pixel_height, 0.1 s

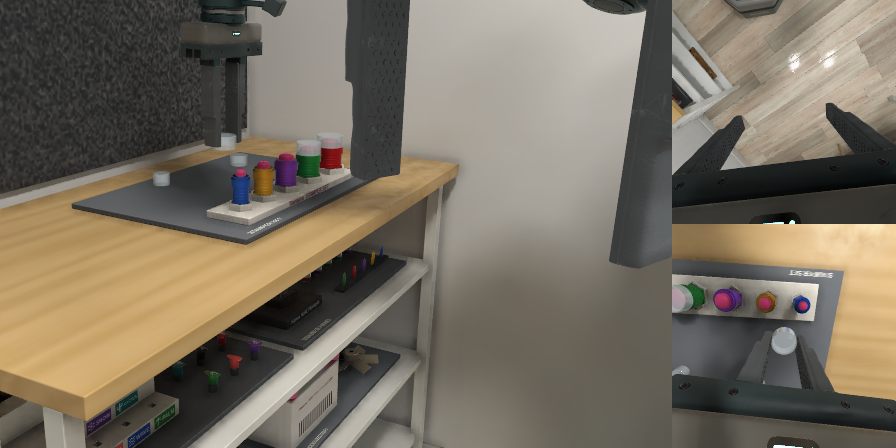R -162 221 1122, -1 100 0, -53 -1 -85, 37. L 65 74 298, 0 100 0, 62 0 -79, 128. Base. Camera 341, 1 30 95, 100 -3 0

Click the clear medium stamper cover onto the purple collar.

R264127126500500499464 L486182266500500500500 B500500500
